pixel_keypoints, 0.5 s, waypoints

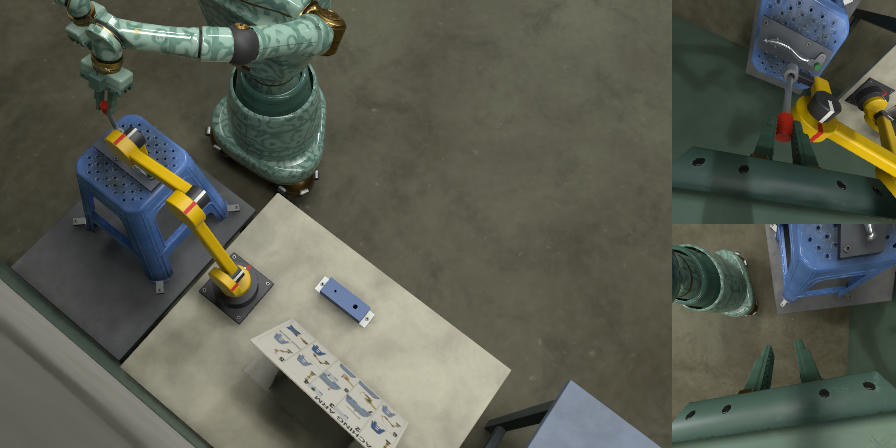R -646 -485 1878, 3 41 91, -53 78 -33, 30. L -551 -280 1636, -27 65 71, 88 47 -10, 20. Base. Camera 1877, 7 -35 -93

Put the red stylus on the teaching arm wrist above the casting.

R250191500 L277283531279343530272338529 B500500500
